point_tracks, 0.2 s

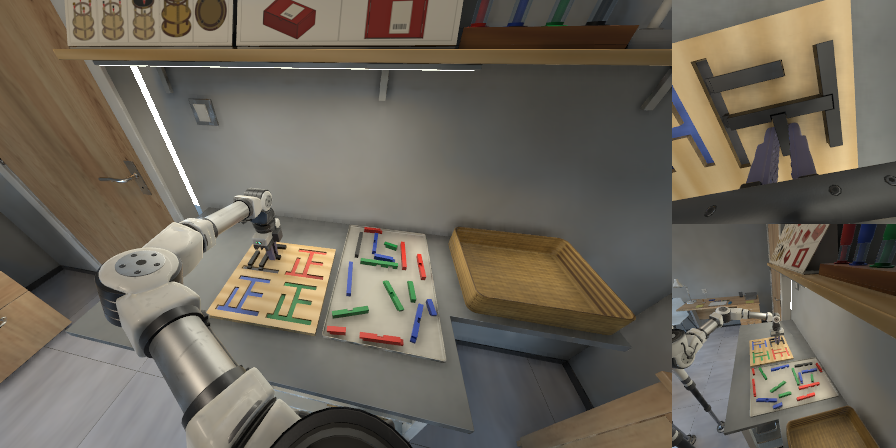R -220 107 785, 3 79 61, 18 -61 77, 13. Base. Head 3 38. Camera 600, 0 -79 -62
0: (264.8, 226.8, 0.711)
1: (270.5, 256.9, 0.772)
2: (274.2, 250.2, 0.798)
base: (0.000, 0.000, 0.000)
head: (0.052, 0.664)

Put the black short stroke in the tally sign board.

0: (264.8, 226.8, 0.711)
1: (269.8, 258.1, 0.768)
2: (274.7, 249.1, 0.802)
